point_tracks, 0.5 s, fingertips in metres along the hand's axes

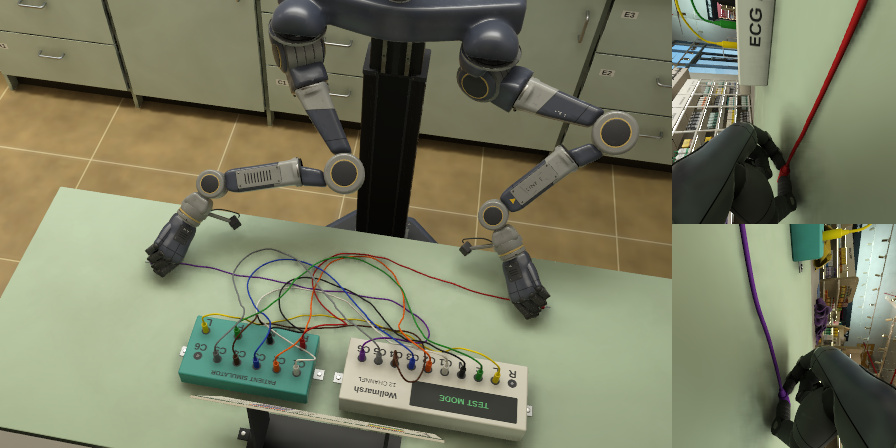R -422 93 1717, -71 43 55, -4 76 -65, 0, tips 17 35 106, 18 58 108, 6 44 69, -10 40 61, -20 39 56. L 457 187 1653, 68 57 46, 19 -74 64, 0, tips 17 -36 106, 19 -58 108, 6 -43 69, -10 -40 61, -21 -39 56. Base. Camera 1427, 1 -61 -80
0: (185.6, 241.0, 1.651)
1: (155.6, 259.2, 1.724)
2: (153.8, 266.1, 1.710)
3 thumb: (0.017, 0.035, 0.106)
4 index: (0.018, 0.058, 0.108)
5 middle: (0.006, 0.044, 0.069)
6 ring: (-0.010, 0.040, 0.061)
7 little: (-0.020, 0.039, 0.056)
10: (507.5, 277.3, 1.598)
11: (538.0, 302.4, 1.660)
12: (537.9, 309.6, 1.647)
13 thumb: (0.017, -0.036, 0.106)
14 index: (0.019, -0.058, 0.108)
15 middle: (0.006, -0.043, 0.069)
16 ring: (-0.010, -0.040, 0.061)
17 little: (-0.021, -0.039, 0.056)
base: (0.000, 0.000, 0.000)

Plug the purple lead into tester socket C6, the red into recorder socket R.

0: (187.9, 227.3, 1.611)
1: (157.0, 246.4, 1.683)
2: (155.2, 253.2, 1.670)
3 thumb: (0.019, 0.043, 0.101)
4 index: (0.021, 0.050, 0.103)
5 middle: (0.007, 0.044, 0.063)
6 ring: (-0.010, 0.040, 0.058)
7 little: (-0.021, 0.040, 0.052)
10: (506.1, 263.5, 1.559)
11: (537.5, 289.6, 1.620)
12: (537.4, 297.0, 1.607)
13 thumb: (0.019, -0.044, 0.101)
14 index: (0.020, -0.050, 0.103)
15 middle: (0.006, -0.043, 0.063)
16 ring: (-0.010, -0.040, 0.058)
17 little: (-0.021, -0.040, 0.052)
